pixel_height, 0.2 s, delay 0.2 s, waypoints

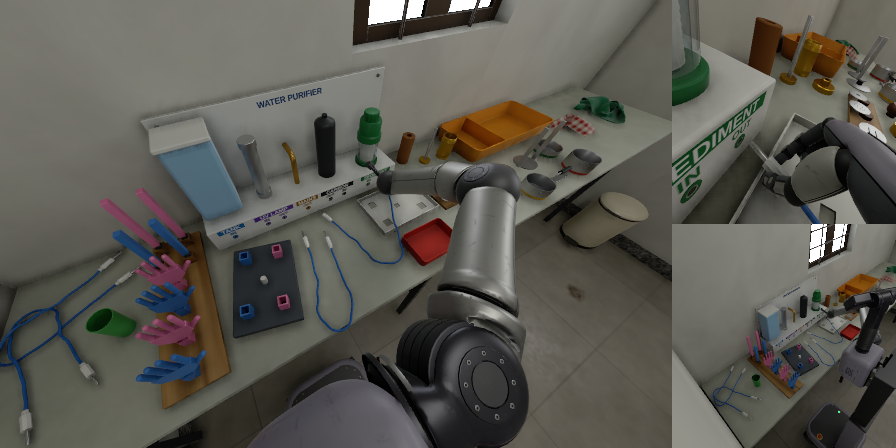R 191 592 614, -23 88 43, 88 0 48, 3, tips 12 28 104, 13 52 104, 6 37 54, -9 35 49. Base. Head -29 53. Camera 623, 0 80 60, 100 0 0

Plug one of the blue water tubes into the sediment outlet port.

R386187031498500500497t505526487i505474488m500501500r500501498 B500500501 E499500
